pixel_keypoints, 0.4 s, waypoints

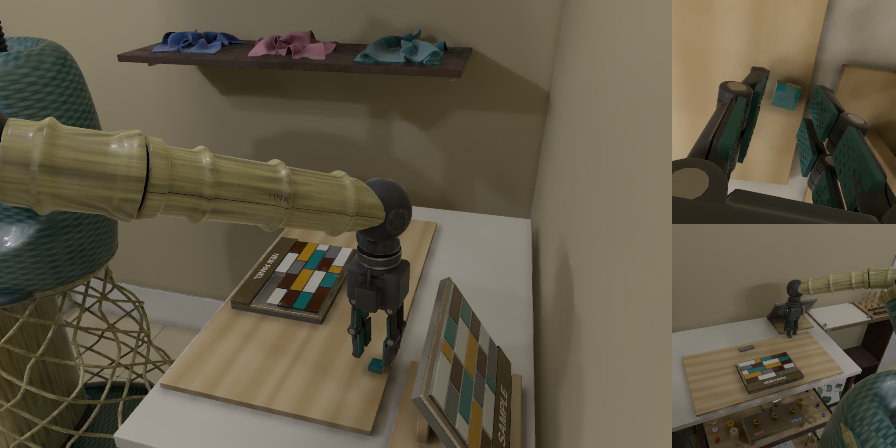R 63 186 850, 1 89 46, 90 19 -39, 36. Base. Camera 617, -2 -89 -46

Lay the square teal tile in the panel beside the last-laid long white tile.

R542601513524689511557704513 B500500500
